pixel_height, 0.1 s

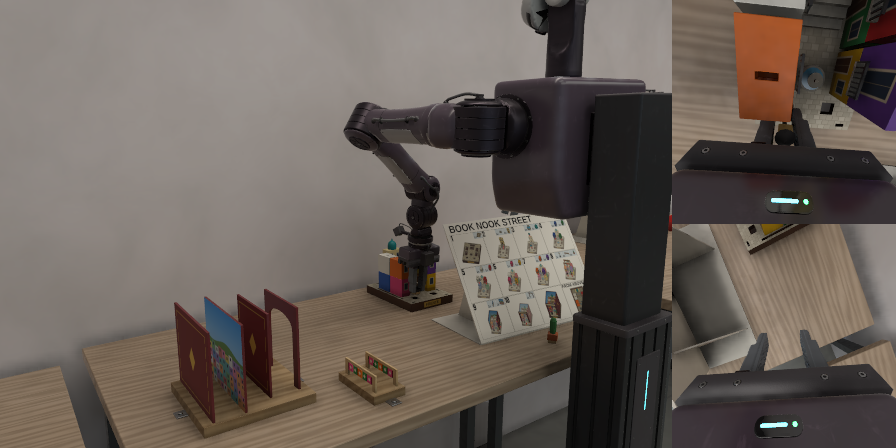R 523 291 1656, -30 95 -6, -21 0 98, 42. L 219 473 1493, -4 100 8, 85 0 52, 21. Base. Camera 532, 0 19 98, 100 2 0

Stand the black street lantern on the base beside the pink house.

L416287057500500500479 B500500500
